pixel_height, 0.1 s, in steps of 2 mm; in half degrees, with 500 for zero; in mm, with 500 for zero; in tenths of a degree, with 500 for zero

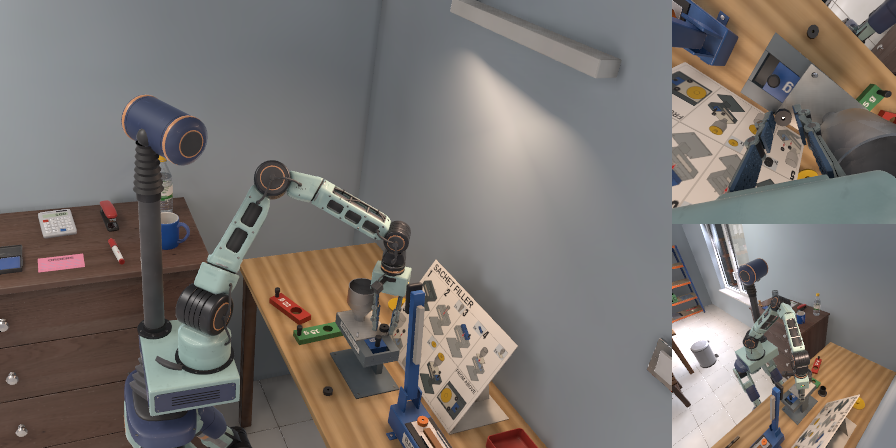R 240 1138 1518, 1 100 0, -96 1 29, 34. Base. Camera 2099, 4 48 88, 100 -9 0

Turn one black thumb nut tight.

R383323481500448500500
